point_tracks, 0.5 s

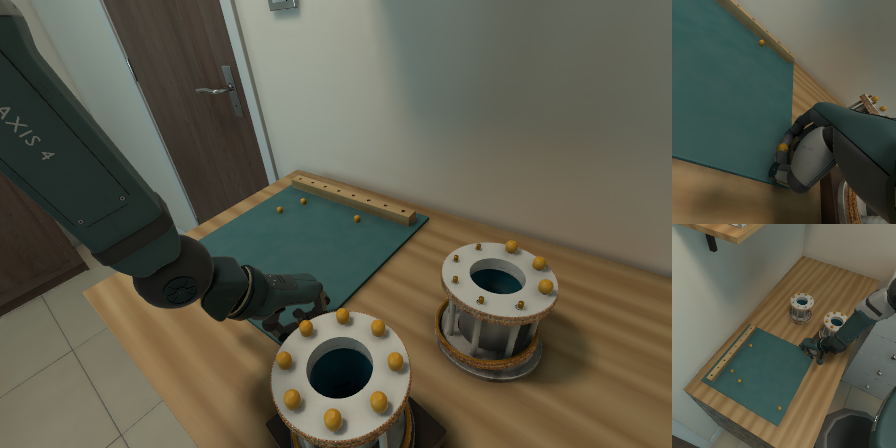R -48 161 523, 15 80 58, 84 -41 35, 3, tips 18 33 106, 19 58 108, 7 43 71. Base. Camera 425, -13 -81 -57
0: (285.3, 271.4, 0.453)
1: (297.5, 331.5, 0.519)
2: (310.3, 323.8, 0.526)
3: (0.018, 0.033, 0.106)
4: (0.019, 0.058, 0.108)
5: (0.007, 0.043, 0.071)
base: (0.000, 0.000, 0.000)

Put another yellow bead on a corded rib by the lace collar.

0: (312.3, 233.1, 0.421)
1: (322.5, 301.8, 0.487)
2: (334.6, 295.2, 0.493)
3: (0.018, 0.034, 0.106)
4: (0.019, 0.055, 0.107)
5: (0.007, 0.044, 0.069)
